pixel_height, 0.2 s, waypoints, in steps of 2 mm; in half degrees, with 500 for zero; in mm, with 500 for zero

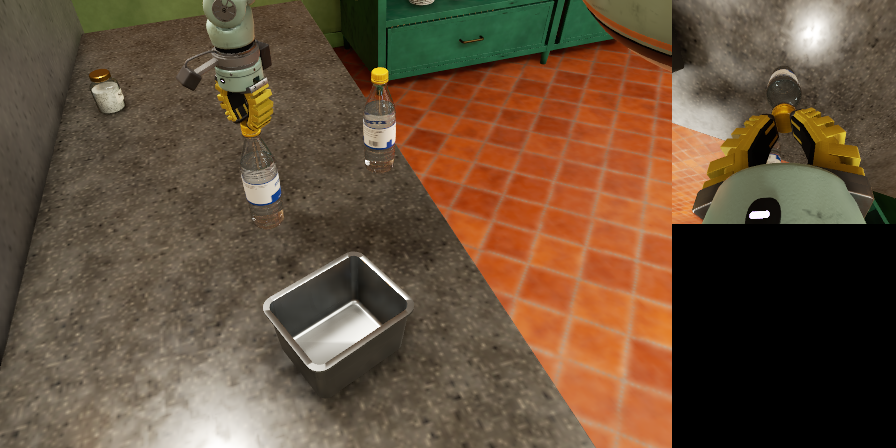R -166 424 717, 0 100 1, -80 -1 60, 18. Camera 1420, -4 68 73, 100 5 0

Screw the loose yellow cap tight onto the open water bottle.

R253124491499501498495
